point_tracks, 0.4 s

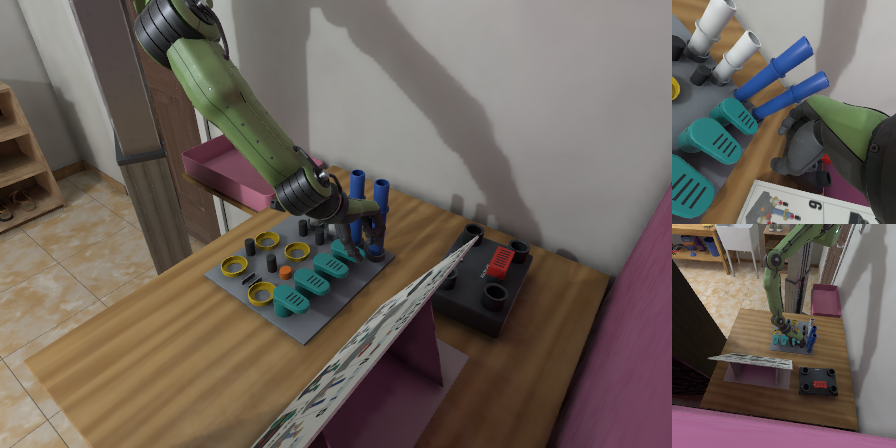R 58 46 828, 32 83 47, 57 -56 60, 39, tips 15 20 124, 24 74 125, 6 74 125, -10 40 66. Base. Camera 662, 0 -79 -61
0: (346.2, 194.2, 0.772)
1: (356.7, 255.8, 0.810)
2: (372.5, 238.0, 0.846)
3: (0.015, 0.020, 0.124)
4: (0.024, 0.074, 0.125)
5: (0.006, 0.074, 0.125)
6: (-0.010, 0.040, 0.066)
base: (0.000, 0.000, 0.000)

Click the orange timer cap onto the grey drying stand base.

0: (304.0, 197.4, 0.785)
1: (306.7, 255.7, 0.837)
2: (321.9, 237.9, 0.875)
